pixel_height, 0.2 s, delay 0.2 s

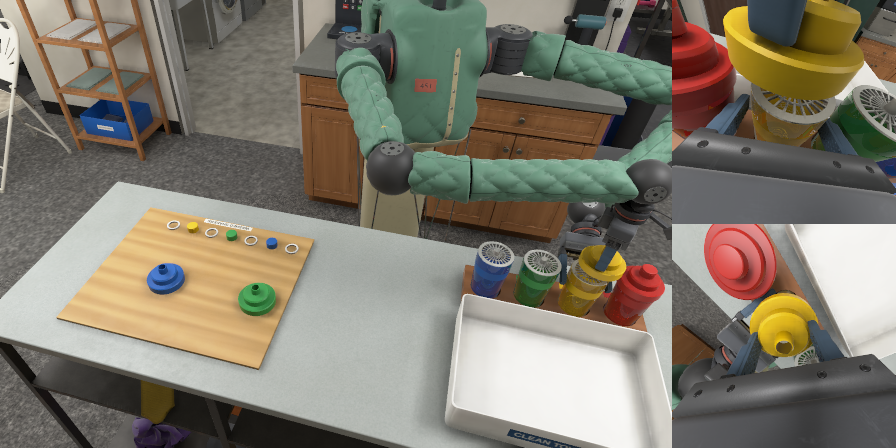R 616 769 743, 0 100 0, -59 0 -80, 65. L 608 871 749, -24 34 -91, -97 0 25, 92. Base. Camera 987, 1 67 74, 100 -1 0

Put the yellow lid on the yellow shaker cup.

R604255217500500500490 L584282116500500500500 B500500500
